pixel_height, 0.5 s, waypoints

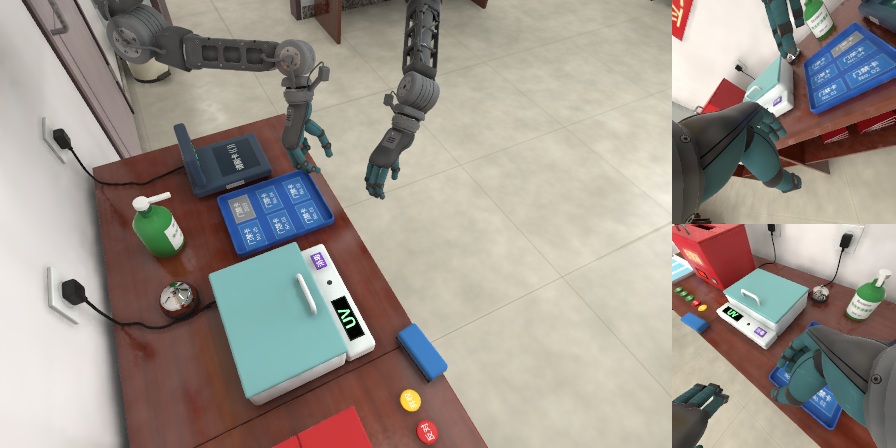R -30 630 635, 57 82 -13, -65 34 -68, 32, tips 15 23 124, 23 70 126, 6 70 126, -10 40 66. L 124 702 630, 11 98 -19, 69 7 72, 66, tips 15 -6 125, 21 -87 126, 4 -87 125, -12 -88 122. Base. Camera 809, 1 81 58, 100 -1 0

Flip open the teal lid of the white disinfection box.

R320159179499499500501t500500500m500500500r500499500 L383182107500500500501t500500500i500500500m500500500r500500500 B638513387
